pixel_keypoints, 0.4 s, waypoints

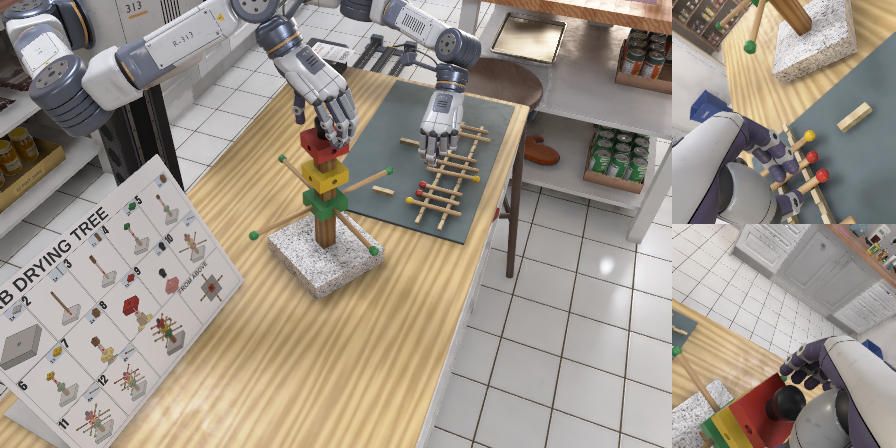R -20 -160 972, 0 71 71, 85 37 -36, 74, tips 15 2 124, 21 91 126, 4 91 126, -13 91 122, -28 93 108. L 206 -145 1268, 9 75 66, 41 -63 66, 14, tips 15 -32 124, 24 -61 125, 6 -62 125, -10 -40 66, -22 -39 59. Base. Camera 882, 1 -71 -70

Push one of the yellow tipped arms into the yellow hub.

R489266511474346515508381504t500505500i500496500m500495500r500495500l501491501 L622334529619396531616412528t500500501i500500500m500501500r500500499l501500500 B500500500
